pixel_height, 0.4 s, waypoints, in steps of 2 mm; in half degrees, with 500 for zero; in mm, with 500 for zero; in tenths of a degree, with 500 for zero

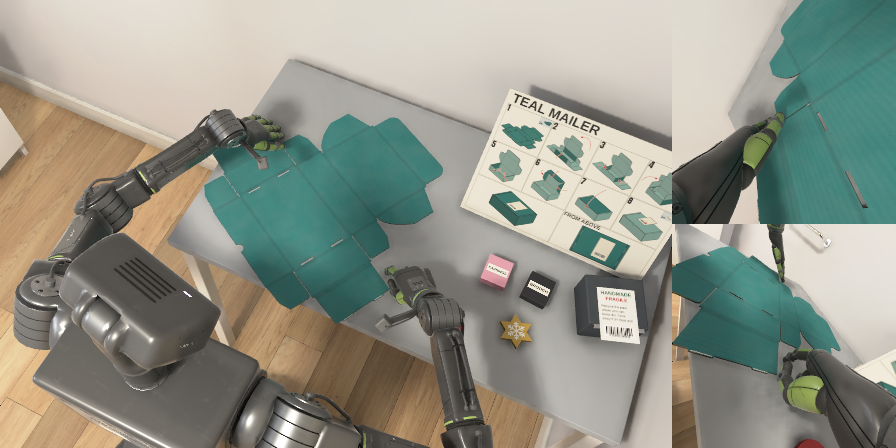R 161 1334 548, -3 100 8, -25 -9 96, 0, tips 33 78 94, 28 110 121, 6 40 64, -10 38 59, -22 37 55. L -188 1331 907, -26 97 2, -64 -16 -75, 28, tips 55 -104 74, 26 -141 100, 3 -152 104, -18 -145 98, -40 -123 85. Base. Camera 2136, 1 88 48, 100 -1 0

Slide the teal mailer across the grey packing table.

R398300399499500500500t500500500i501499501m500500500r500499501l500500500 L242166401498501501502t500500500i501497494m503498496r500499499l500500501 B500500500
